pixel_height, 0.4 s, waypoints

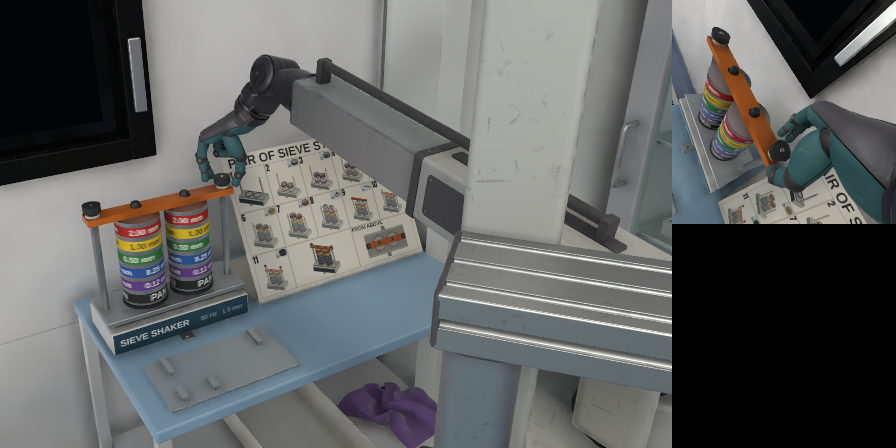R -204 544 1273, 0 100 0, -91 0 42, 45, tips 15 18 122, 24 78 123, 6 77 123, -9 31 78, -18 32 70. Base. Camera 814, 1 45 89, 100 -2 0

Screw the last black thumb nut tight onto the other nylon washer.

R221176271500500500489t500505500i500494500m500495500r500500500l500500500 B500500500
